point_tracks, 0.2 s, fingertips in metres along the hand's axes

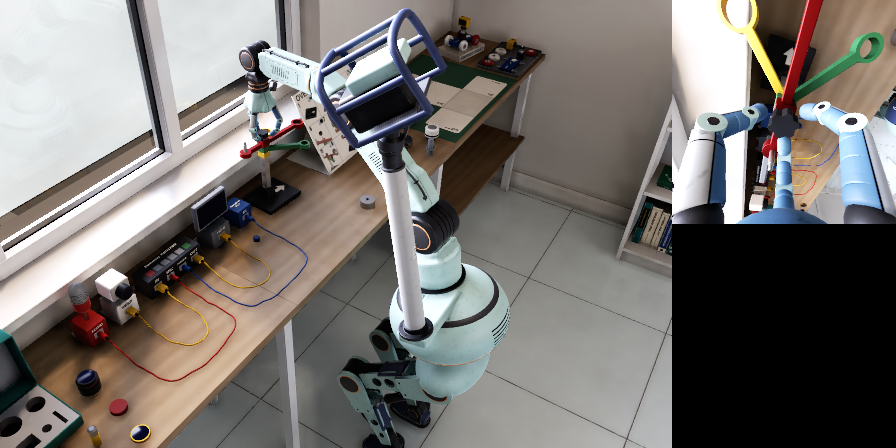R -226 -280 2006, 0 77 63, 61 51 -61, 43, tips 0 -30 146, 25 14 146, -25 15 146. Base. Camera 1309, 0 -78 -63
0: (258.6, 96.8, 1.930)
1: (256.1, 127.5, 2.025)
2: (267.0, 136.1, 1.987)
3 thumb: (0.000, -0.030, 0.146)
4 index: (0.025, 0.014, 0.146)
5 middle: (-0.025, 0.015, 0.146)
base: (0.000, 0.000, 0.000)

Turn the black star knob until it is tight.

0: (258.6, 96.8, 1.930)
1: (256.2, 127.6, 2.025)
2: (266.9, 136.0, 1.987)
3 thumb: (0.000, -0.028, 0.146)
4 index: (0.024, 0.013, 0.146)
5 middle: (-0.023, 0.013, 0.146)
